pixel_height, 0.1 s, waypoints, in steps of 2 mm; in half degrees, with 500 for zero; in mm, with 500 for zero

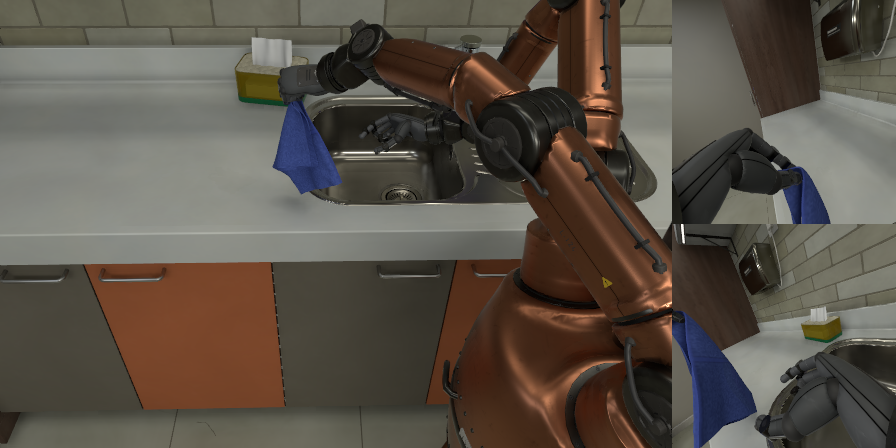R 77 627 965, -83 37 -41, -45 -1 89, 32, tips 13 8 104, 12 70 105, 5 37 63, -8 34 56. L -73 492 910, -19 79 58, 98 15 12, 0, tips 13 -32 106, 14 -44 106, 5 -38 53, -9 -36 47. Camera 1665, 1 66 75, 100 -1 0

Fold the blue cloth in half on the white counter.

R371141519501500500501t500500500i501500500m500500500r499500500 L293093587485500522500t502478491i504520491m500500500r500501500
